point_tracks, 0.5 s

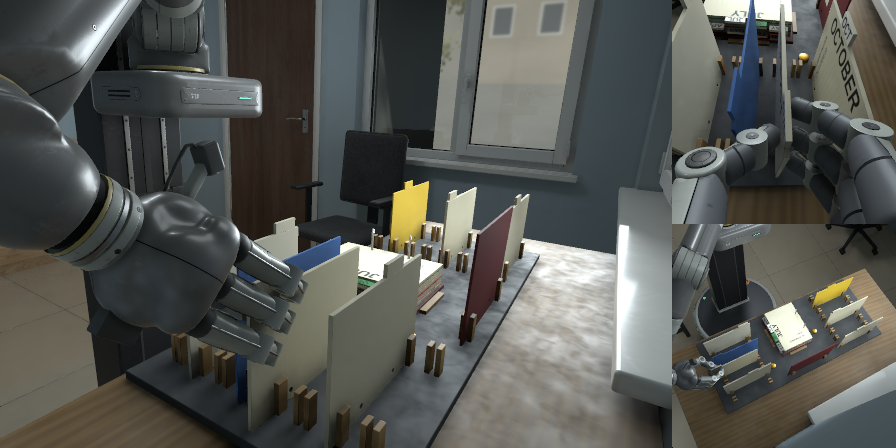R -74 89 427, 45 47 76, 81 14 -57, 4, tips 0 -15 176, 30 12 179, 0 12 178, -30 12 179. Base. Camera 342, 4 -96 -27
0: (170.9, 263.9, 0.336)
1: (251.6, 309.4, 0.434)
2: (269.0, 315.6, 0.420)
3: (0.000, -0.015, 0.176)
4: (0.030, 0.012, 0.179)
5: (0.000, 0.012, 0.178)
6: (-0.030, 0.012, 0.179)
base: (0.000, 0.000, 0.000)

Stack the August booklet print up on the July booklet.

0: (170.6, 265.6, 0.336)
1: (252.8, 311.1, 0.432)
2: (267.3, 316.3, 0.421)
3: (0.000, 0.013, 0.160)
4: (0.030, -0.005, 0.171)
5: (0.000, -0.003, 0.171)
6: (-0.030, -0.004, 0.171)
